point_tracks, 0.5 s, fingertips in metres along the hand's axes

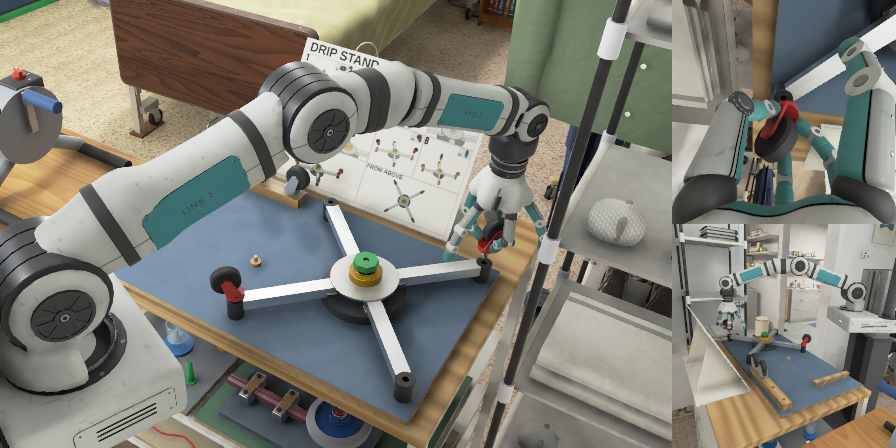R 271 27 1282, -5 78 62, -25 -62 75, 24, tips 0 -20 144, 88 -28 145, 11 17 145, -11 17 145, -89 -29 145. Base. Camera 908, 5 -78 -62
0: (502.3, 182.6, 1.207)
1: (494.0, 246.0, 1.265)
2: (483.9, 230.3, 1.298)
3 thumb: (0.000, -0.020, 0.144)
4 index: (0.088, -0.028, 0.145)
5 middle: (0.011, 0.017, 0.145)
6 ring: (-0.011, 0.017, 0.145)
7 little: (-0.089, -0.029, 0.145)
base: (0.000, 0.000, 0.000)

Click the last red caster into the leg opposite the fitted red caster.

0: (503.5, 185.4, 1.204)
1: (493.4, 245.4, 1.270)
2: (486.9, 234.6, 1.292)
3 thumb: (0.000, 0.012, 0.120)
4 index: (0.089, -0.028, 0.145)
5 middle: (0.000, -0.011, 0.125)
6 ring: (0.000, -0.012, 0.125)
7 little: (-0.090, -0.029, 0.145)
